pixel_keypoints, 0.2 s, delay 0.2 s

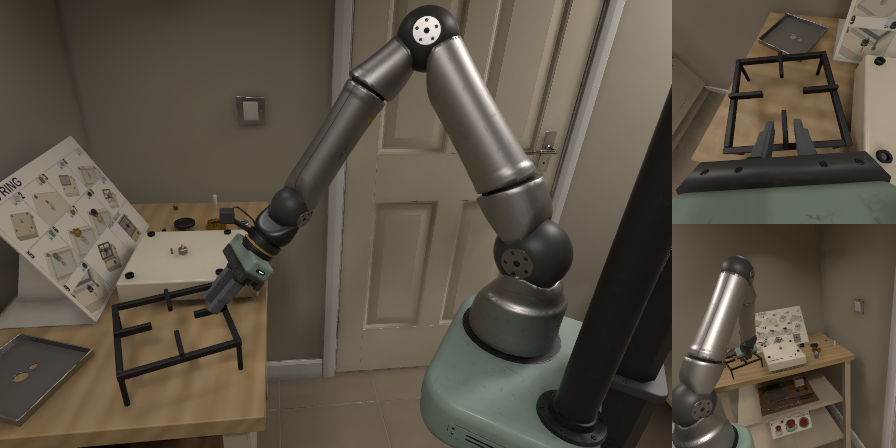R -224 141 791, -65 76 3, -45 -42 79, 27. Base. Camera 582, 4 -89 -45

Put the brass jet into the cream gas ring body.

R414558508
